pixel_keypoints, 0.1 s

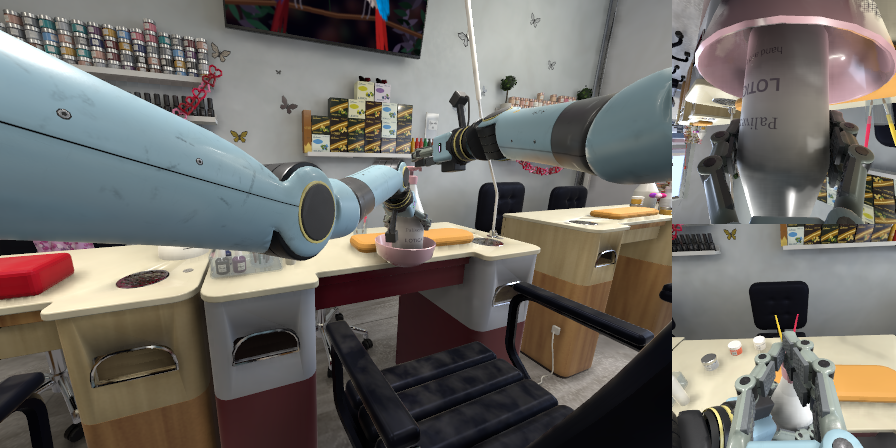R 198 -163 629, -33 -8 94, 94 -8 32, 0. L 203 4 707, 42 44 80, -86 -10 50, 82. Head 26 12. Camera 253, 0 -98 -21

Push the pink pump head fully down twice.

R615390503575405503582405503 L562467499558498491585503508
